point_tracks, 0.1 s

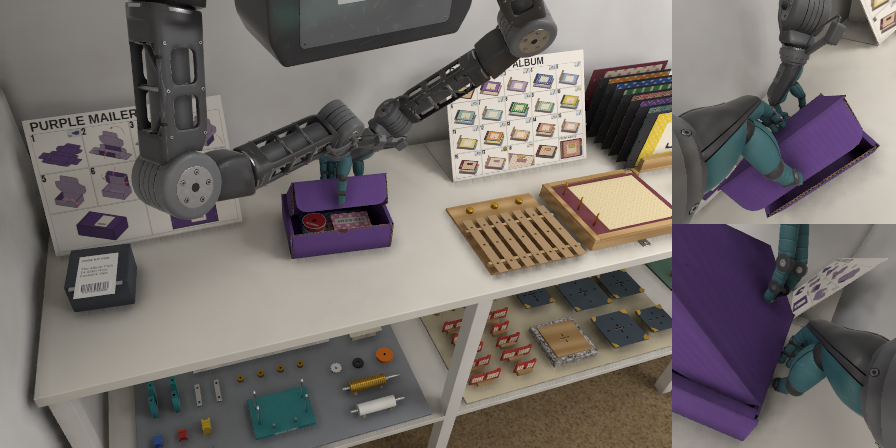R 13 -77 1395, -15 88 45, -96 -2 -28, 26, tips 15 27 124, 21 67 126, 4 68 125, -12 68 122. L 5 -81 1246, -1 83 55, 12 55 -82, 77, tips 15 0 124, 21 -92 126, 4 -92 125, -12 -93 122. Base. Camera 908, 3 -75 -66
0: (348.0, 146.4, 1.340)
1: (349.0, 192.3, 1.401)
2: (331.4, 191.7, 1.388)
3: (0.015, 0.027, 0.124)
4: (0.021, 0.067, 0.126)
5: (0.004, 0.068, 0.125)
6: (-0.012, 0.068, 0.122)
10: (338.3, 136.8, 1.180)
11: (340.4, 197.8, 1.206)
12: (334.8, 175.9, 1.286)
13: (0.015, 0.000, 0.124)
14: (0.021, -0.092, 0.126)
15: (0.004, -0.092, 0.125)
16: (-0.012, -0.093, 0.122)
base: (0.000, 0.000, 0.000)

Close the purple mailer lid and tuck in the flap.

0: (348.0, 146.3, 1.341)
1: (349.0, 192.2, 1.402)
2: (331.3, 191.6, 1.389)
10: (338.4, 142.1, 1.181)
11: (340.1, 202.0, 1.216)
12: (334.7, 178.4, 1.291)
13: (0.014, -0.002, 0.124)
14: (0.021, -0.091, 0.125)
16: (-0.012, -0.092, 0.122)
